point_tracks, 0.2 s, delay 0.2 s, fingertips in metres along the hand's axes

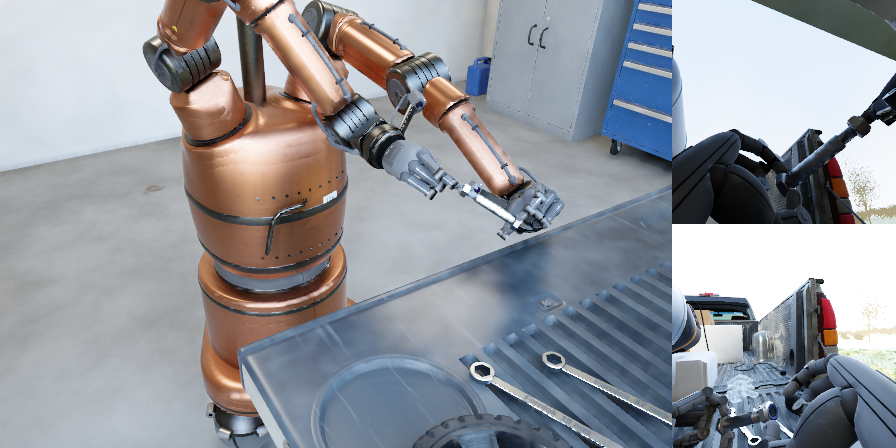R 163 -47 720, 82 57 -10, -20 11 -97, 16, tips 14 19 90, 14 60 92, 5 37 62, -8 34 55. L 231 3 705, -59 51 -63, -37 53 76, 7, tips 15 -25 90, 16 -51 91, 5 -38 52, -8 -36 47. Camera 1326, -1 -85 -52
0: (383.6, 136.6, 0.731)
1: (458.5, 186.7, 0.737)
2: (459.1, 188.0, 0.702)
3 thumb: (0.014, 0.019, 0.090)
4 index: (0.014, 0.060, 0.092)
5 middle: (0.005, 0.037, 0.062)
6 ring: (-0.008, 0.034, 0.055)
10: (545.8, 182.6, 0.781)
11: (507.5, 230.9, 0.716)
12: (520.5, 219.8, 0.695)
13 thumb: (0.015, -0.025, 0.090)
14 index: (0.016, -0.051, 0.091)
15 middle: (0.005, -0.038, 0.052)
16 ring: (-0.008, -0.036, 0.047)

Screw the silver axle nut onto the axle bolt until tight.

0: (383.8, 136.0, 0.732)
1: (456.0, 189.9, 0.738)
2: (462.8, 182.3, 0.702)
4 index: (0.014, 0.060, 0.091)
10: (545.8, 182.4, 0.781)
11: (509.3, 229.3, 0.713)
12: (518.8, 221.1, 0.698)
13 thumb: (0.016, -0.033, 0.087)
14 index: (0.017, -0.043, 0.087)
